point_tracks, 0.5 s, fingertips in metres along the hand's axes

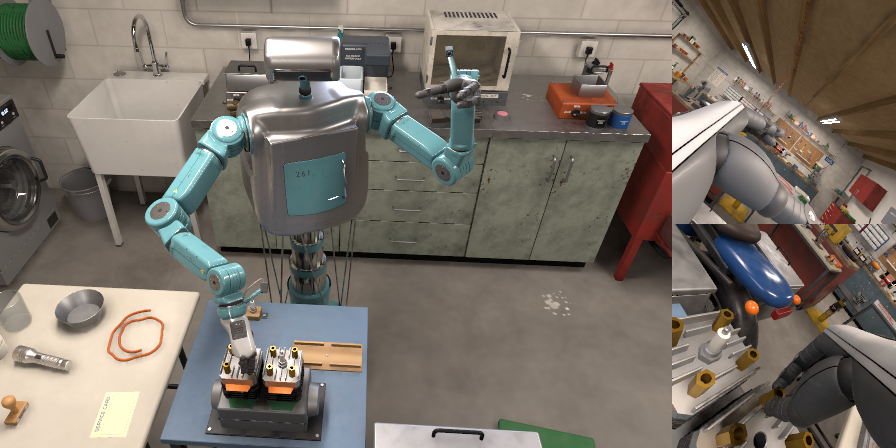R -209 339 1229, -1 78 62, 28 60 -75, 2, tips 14 34 125, 17 58 125, 6 45 69. L 220 -269 1085, -80 33 -50, -59 -27 76, 96, tips 15 12 123, 21 -106 124, 4 -106 125. Base. Camera 2015, 0 -78 -62
0: (242.4, 332.3, 1.154)
1: (247.0, 361.1, 1.237)
2: (248.5, 368.5, 1.221)
3 thumb: (0.014, 0.034, 0.125)
4 index: (0.017, 0.058, 0.125)
5 middle: (0.006, 0.045, 0.069)
10: (477.0, 84.9, 1.145)
11: (419.8, 93.7, 1.129)
12: (460.7, 98.1, 1.040)
13 thumb: (0.015, 0.012, 0.123)
14 index: (0.021, -0.106, 0.124)
15 middle: (0.004, -0.106, 0.125)
base: (0.000, 0.000, 0.000)

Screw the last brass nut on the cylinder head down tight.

0: (242.5, 332.2, 1.154)
1: (247.0, 359.9, 1.240)
2: (248.8, 369.5, 1.219)
3 thumb: (0.014, 0.030, 0.124)
4 index: (0.017, 0.062, 0.125)
10: (477.1, 84.8, 1.145)
11: (419.9, 93.7, 1.129)
12: (460.7, 98.0, 1.041)
